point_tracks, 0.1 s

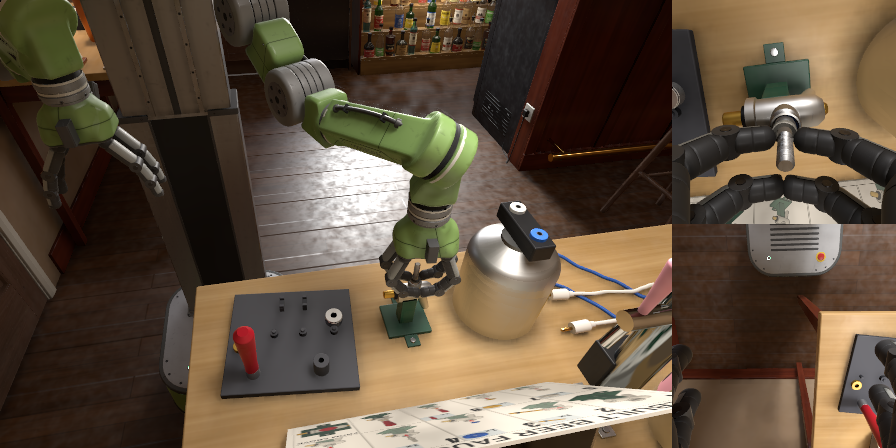R -353 -56 643, 0 74 67, 98 -13 15, 126, tips 18 -74 147, 18 74 147, -18 74 147, -18 -74 147. L 132 104 673, 2 78 63, 100 -4 1, 11, tips 18 13 130, 18 -13 132, -18 -6 131, -18 7 131. Base. Camera 644, 0 -74 -67
0: (75.2, 116.0, 0.563)
1: (56.6, 192.3, 0.632)
2: (156.5, 181.4, 0.654)
3: (0.018, -0.074, 0.147)
4: (0.018, 0.074, 0.147)
5: (-0.018, 0.074, 0.147)
6: (-0.018, -0.074, 0.147)
10: (425.0, 230.5, 0.597)
11: (425.7, 286.5, 0.673)
12: (406.9, 287.3, 0.672)
13: (0.018, 0.013, 0.130)
14: (0.018, -0.013, 0.132)
15: (-0.018, -0.006, 0.131)
16: (-0.018, 0.007, 0.131)
base: (0.000, 0.000, 0.000)

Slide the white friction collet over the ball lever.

0: (75.3, 116.1, 0.562)
1: (56.7, 192.3, 0.632)
2: (156.7, 181.4, 0.654)
10: (425.1, 227.6, 0.594)
11: (427.2, 284.2, 0.670)
12: (405.6, 285.0, 0.669)
13: (0.019, 0.015, 0.131)
14: (0.018, -0.016, 0.132)
15: (-0.018, -0.008, 0.131)
16: (-0.018, 0.009, 0.131)
